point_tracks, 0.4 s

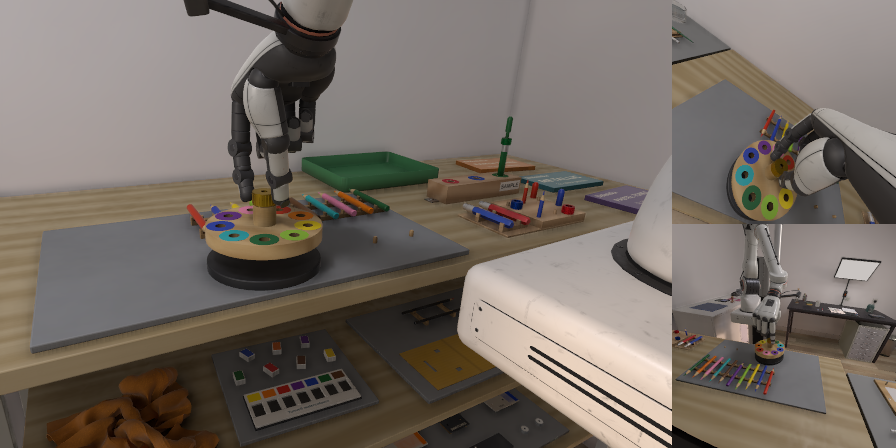R -91 -45 567, -5 93 37, -43 -35 83, 1, tips 5 50 177, 39 80 179, 9 63 99, -14 59 89, -30 58 80. Base. Camera 273, 4 -94 -35
0: (261.4, 88.2, 0.523)
1: (265.2, 189.3, 0.559)
2: (260.3, 184.7, 0.576)
3: (0.005, 0.050, 0.177)
4: (0.039, 0.080, 0.179)
5: (0.009, 0.063, 0.099)
6: (-0.014, 0.059, 0.089)
7: (-0.030, 0.058, 0.080)
base: (0.000, 0.000, 0.000)

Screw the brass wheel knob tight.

0: (261.2, 87.9, 0.524)
1: (264.8, 188.9, 0.560)
2: (260.0, 184.5, 0.576)
3: (0.020, 0.056, 0.175)
4: (0.030, 0.075, 0.176)
6: (-0.014, 0.059, 0.088)
